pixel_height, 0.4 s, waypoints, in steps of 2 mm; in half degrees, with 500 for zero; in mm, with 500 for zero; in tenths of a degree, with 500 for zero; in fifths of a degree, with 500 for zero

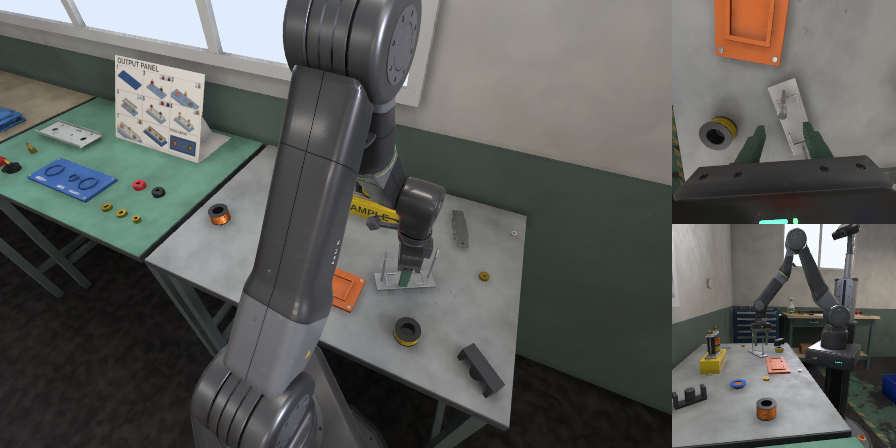R 162 640 447, 0 100 -1, 18 1 98, 53. Base. Head -27 47. Camera 1508, 0 73 68, 100 0 0

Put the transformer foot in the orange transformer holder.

R410266435500476500518 B500500500 E501500
